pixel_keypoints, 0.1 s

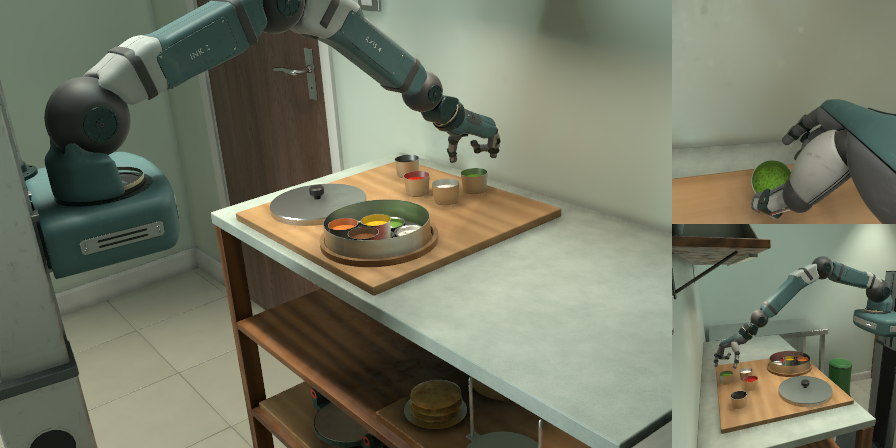R 285 -143 1613, 7 61 79, 99 -11 -1, 45, tips 15 5 124, 15 88 126, 6 43 74. Camera 606, -10 -92 -38

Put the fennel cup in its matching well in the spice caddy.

R640341502619405502653400502t500500500i500500500m500500500
